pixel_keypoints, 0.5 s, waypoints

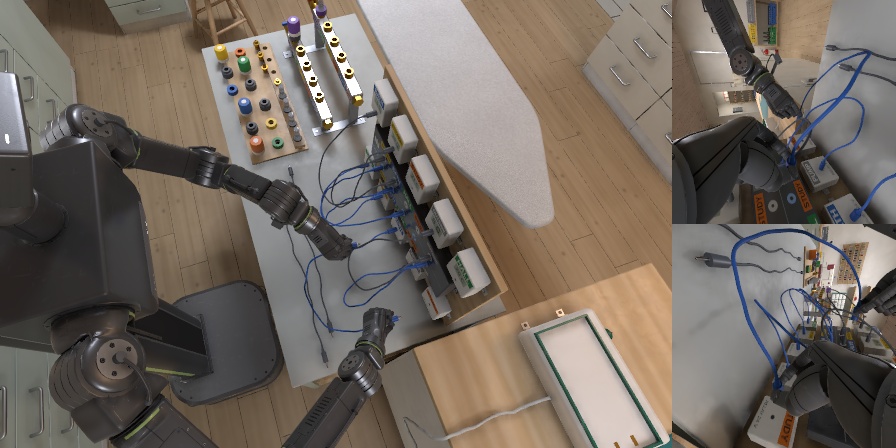R 130 235 943, 69 7 72, -31 -87 38, 1, tips 13 30 103, 13 50 105, 6 37 53, -8 36 47, -18 35 42. L 28 51 906, 69 5 73, -33 -87 37, 1, tips 13 -30 104, 16 -50 105, 6 -38 53, -9 -36 47, -18 -35 43. Base. Camera 1046, 0 -40 -92

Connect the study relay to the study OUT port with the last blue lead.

R546636535576632534574624531t500514495i503485494m500500500r500499501l501499500 L524523533555521528557529531t501482493i501519492m500500500r500500500l501501501 B500500500
